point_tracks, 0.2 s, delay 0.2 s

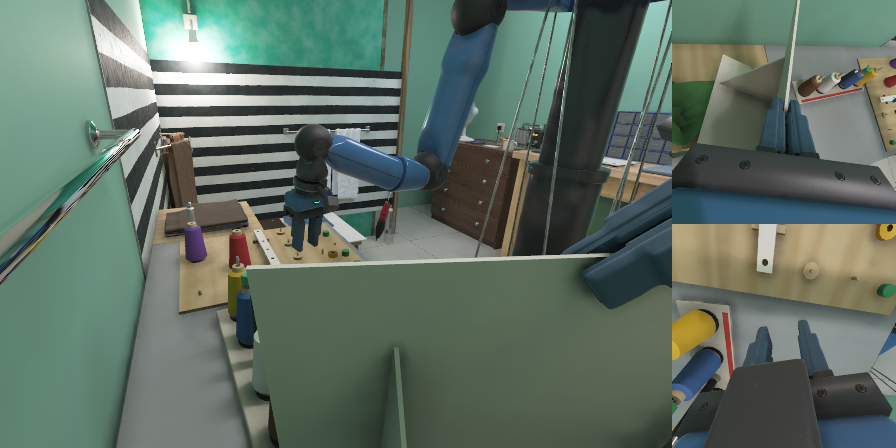R -69 41 761, -11 89 45, 74 -22 63, 33. L 151 26 190, -73 60 33, -4 -52 85, 7. Base. Camera 443, 2 -93 -36
0: (308.6, 191.5, 0.707)
1: (294.7, 244.1, 0.744)
2: (313.5, 238.0, 0.777)
10: (870.3, 120.9, 0.150)
11: (586.7, 254.9, 0.201)
12: (621.3, 285.5, 0.178)
base: (0.000, 0.000, 0.000)

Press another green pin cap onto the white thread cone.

0: (322.4, 194.8, 0.771)
1: (309.9, 238.8, 0.829)
2: (331.0, 237.4, 0.839)
10: (871.2, 119.4, 0.150)
11: (591.3, 257.5, 0.198)
12: (616.9, 280.1, 0.181)
